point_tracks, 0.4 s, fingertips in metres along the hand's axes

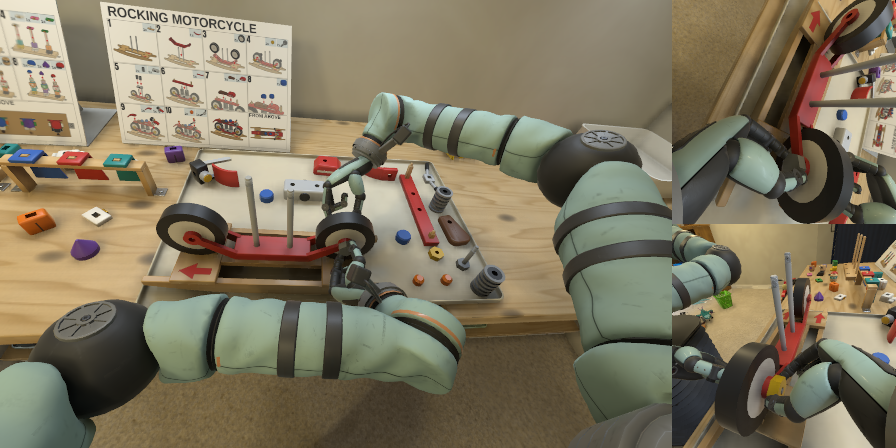R 16 -5 491, 8 100 3, -100 8 2, 10, tips 12 25 104, 13 58 105, 6 37 55. L 18 46 455, 1 -71 71, 59 -56 -57, 9, tips 16 -23 104, 13 -53 105, 5 -38 52. Base. Head -25 31. Camera 453, 13 -67 -73
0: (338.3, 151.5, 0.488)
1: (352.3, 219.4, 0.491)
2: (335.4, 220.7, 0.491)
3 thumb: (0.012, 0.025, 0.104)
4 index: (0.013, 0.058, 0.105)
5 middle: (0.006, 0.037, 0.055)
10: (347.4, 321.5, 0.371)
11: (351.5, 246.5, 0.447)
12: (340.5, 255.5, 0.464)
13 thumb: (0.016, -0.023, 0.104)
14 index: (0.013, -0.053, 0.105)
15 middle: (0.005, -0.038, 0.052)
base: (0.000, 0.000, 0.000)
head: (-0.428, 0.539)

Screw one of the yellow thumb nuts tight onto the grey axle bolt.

0: (332.8, 153.2, 0.489)
1: (349.5, 219.9, 0.492)
2: (338.3, 221.7, 0.494)
3 thumb: (0.016, 0.054, 0.091)
4 index: (0.017, 0.030, 0.093)
5 middle: (0.006, 0.038, 0.052)
10: (349.1, 320.1, 0.370)
11: (350.7, 247.7, 0.451)
12: (341.3, 252.9, 0.460)
13 thumb: (0.015, -0.054, 0.090)
14 index: (0.018, -0.024, 0.091)
head: (-0.426, 0.539)
